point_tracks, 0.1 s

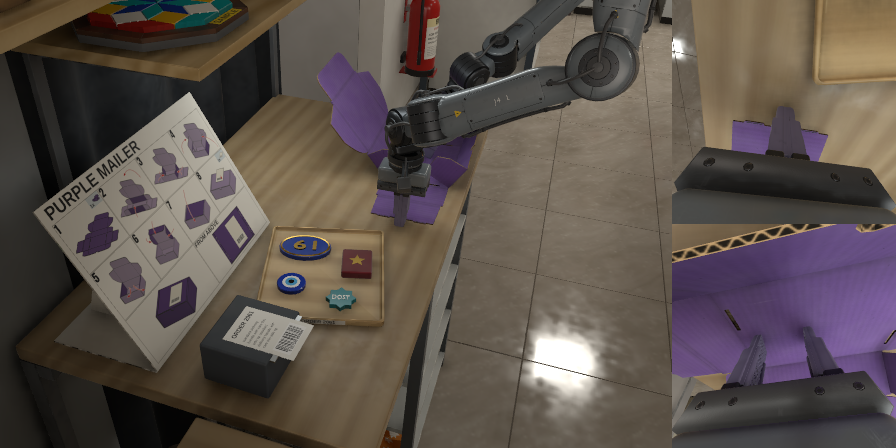R 225 -187 1561, -33 71 63, -30 55 -78, 50. L 131 -12 1317, -2 82 57, -95 -18 24, 0. Base. Camera 771, 1 -81 -58
0: (451.0, 104.3, 1.486)
1: (431.4, 138.7, 1.588)
2: (426.0, 152.0, 1.534)
10: (404.1, 165.5, 1.249)
11: (394.7, 216.3, 1.320)
12: (404.3, 218.1, 1.315)
base: (0.000, 0.000, 0.000)

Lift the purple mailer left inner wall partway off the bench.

0: (451.0, 108.5, 1.494)
1: (431.4, 142.5, 1.596)
2: (426.0, 155.9, 1.541)
10: (404.2, 169.0, 1.256)
11: (394.8, 219.3, 1.327)
12: (404.4, 221.1, 1.322)
